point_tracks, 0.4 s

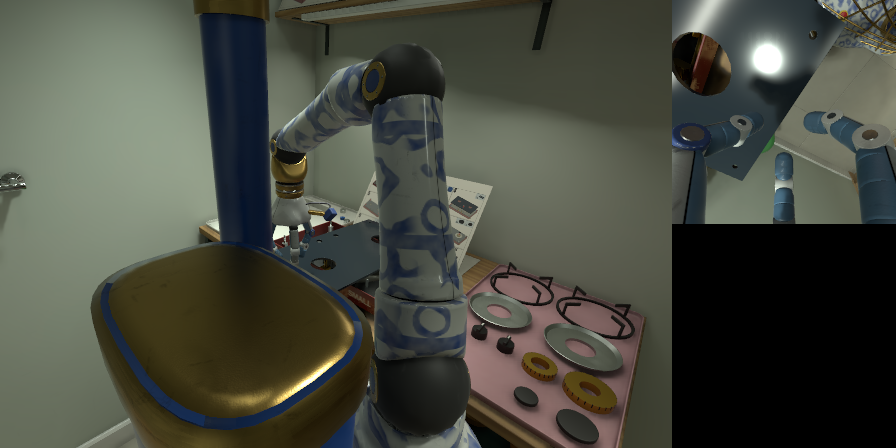R -103 74 779, -3 92 40, -69 27 -67, 42, tips 0 -29 146, 25 14 147, -25 15 147. Base. Camera 527, 4 -92 -38
0: (289.2, 206.3, 0.731)
1: (300.5, 250.9, 0.800)
2: (279.4, 259.8, 0.758)
3: (0.000, -0.029, 0.146)
4: (0.025, 0.014, 0.147)
5: (-0.025, 0.015, 0.147)
base: (0.000, 0.000, 0.000)

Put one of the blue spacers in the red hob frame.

0: (289.0, 206.3, 0.732)
1: (300.3, 250.9, 0.800)
2: (279.2, 259.9, 0.759)
5: (-0.024, 0.015, 0.147)
base: (0.000, 0.026, 0.000)
